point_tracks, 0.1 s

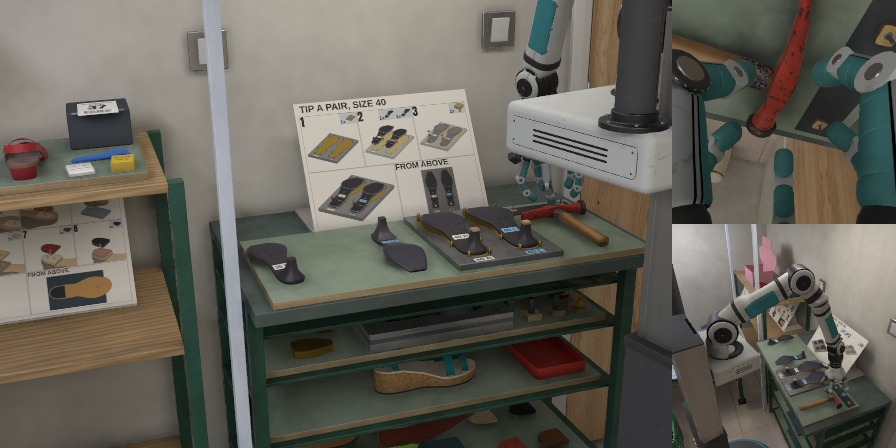R 481 -74 1916, 24 89 38, 32 -44 84, 74, tips 0 -45 147, 43 -14 147, 27 37 147, -27 36 147, -42 -14 147. Base. Camera 665, -3 -94 -34
0: (544.9, 138.9, 1.870)
1: (550.6, 198.4, 1.876)
2: (555.2, 180.9, 1.955)
3: (0.000, -0.045, 0.147)
4: (0.043, -0.014, 0.147)
5: (0.027, 0.037, 0.147)
6: (-0.027, 0.036, 0.147)
7: (-0.042, -0.014, 0.147)
base: (0.000, 0.000, 0.000)

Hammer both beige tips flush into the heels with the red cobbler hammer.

0: (544.4, 147.9, 1.877)
1: (550.0, 207.2, 1.883)
2: (554.6, 189.4, 1.962)
5: (0.026, 0.036, 0.147)
7: (-0.042, -0.014, 0.146)
